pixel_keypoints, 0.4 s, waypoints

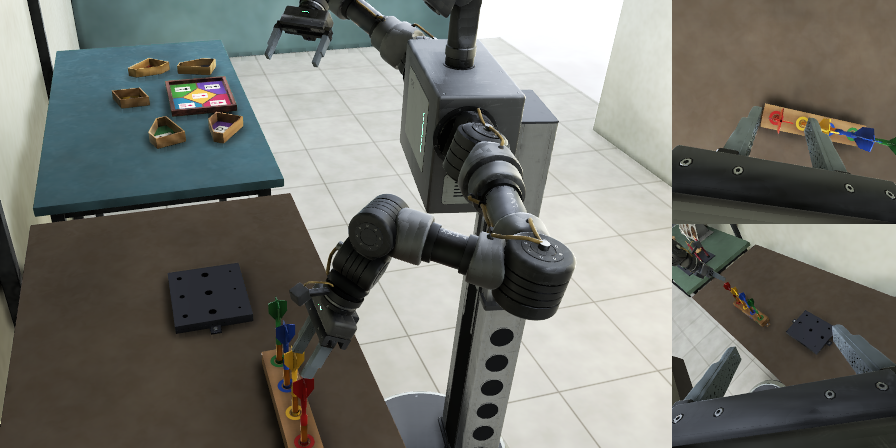R -100 -382 1598, -33 90 -29, -91 -23 34, 110. L -53 228 1185, -46 81 36, -28 -52 81, 52. Base. Camera 1077, 2 -84 -54

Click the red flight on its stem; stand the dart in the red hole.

R474186500 L502606493464668494475711494 B500500500
